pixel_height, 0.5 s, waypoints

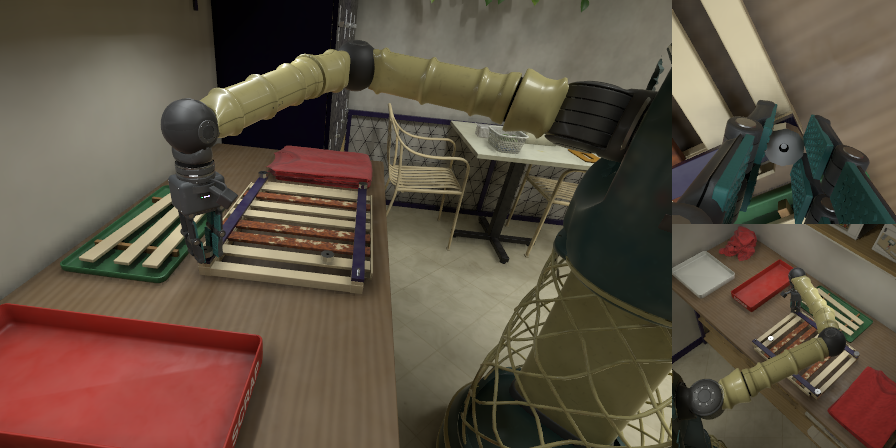R -222 393 576, 0 100 0, -73 0 -69, 24. Base. Camera 457, 4 49 87, 100 -8 0

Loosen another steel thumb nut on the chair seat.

R204246064500383499497 B500500500
